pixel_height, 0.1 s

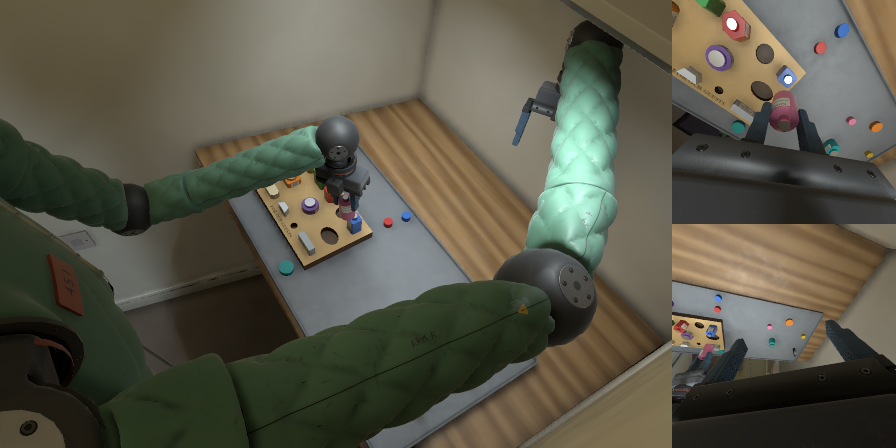R 411 718 678, -11 96 -24, 85 -3 -52, 110. L 16 912 697, 9 100 -1, 87 -8 -48, 35. Camera 1085, -1 82 57, 100 1 0

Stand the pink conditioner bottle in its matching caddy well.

R546148367 L343191158501497506466
